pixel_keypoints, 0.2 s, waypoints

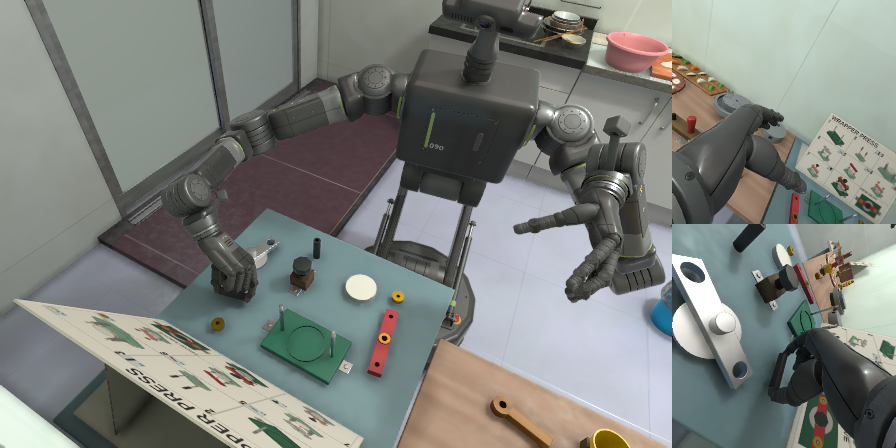R -217 144 841, -17 90 40, 95 26 -18, 34, tips 15 13 125, 15 81 126, 6 44 70, -10 41 62, -21 40 56. L 303 44 575, -90 44 6, -26 -63 73, 96, tips 15 12 123, 21 -106 124, 4 -106 125, -13 -107 122, -28 -104 102. Camera 1515, 6 -71 -71

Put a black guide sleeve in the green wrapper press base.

R407521491387588494408604488t500499500i500501500m500500498r500500497l500500498 L786489501684506500736588500
